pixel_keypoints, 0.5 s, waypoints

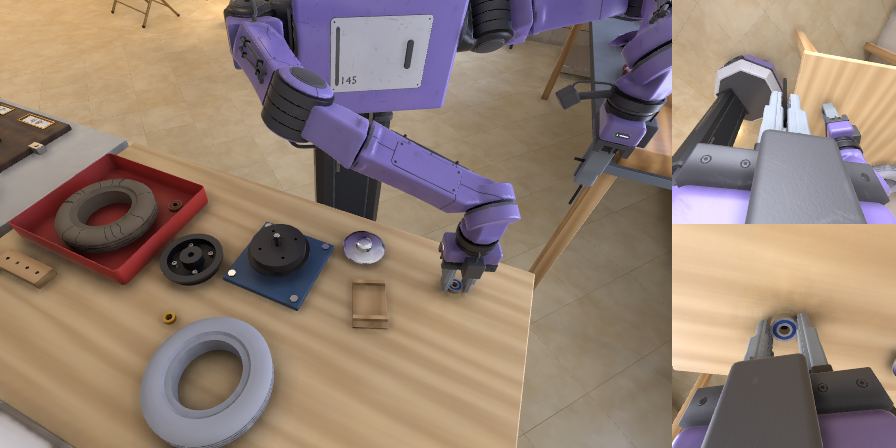R 236 116 744, -2 68 73, -100 -6 3, 31. L 428 -85 648, -2 68 74, -43 66 -62, 8. Base. Camera 637, 2 -68 -73

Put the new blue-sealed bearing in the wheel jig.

R647485417639553427616552427 L787332500746430504747420496 B500500500
